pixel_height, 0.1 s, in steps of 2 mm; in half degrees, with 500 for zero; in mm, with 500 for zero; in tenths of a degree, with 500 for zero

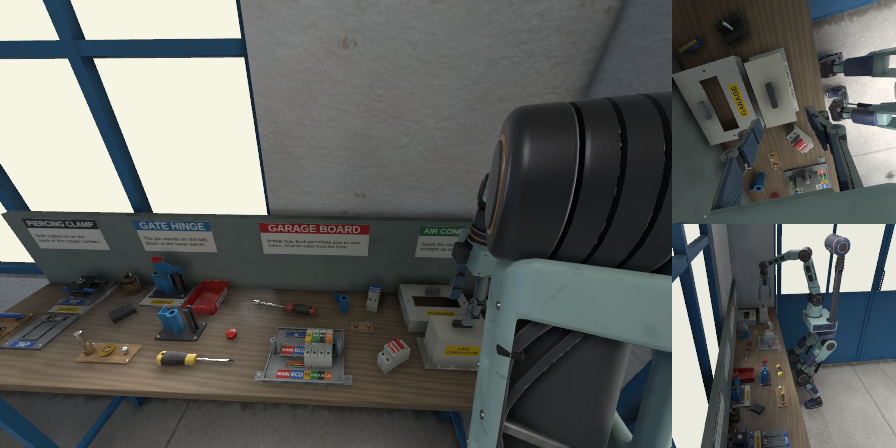R 300 434 417, -1 100 0, -4 0 -100, 69. Base. Camera 1505, 0 46 89, 100 0 0

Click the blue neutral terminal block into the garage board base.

R461303535 B499476500
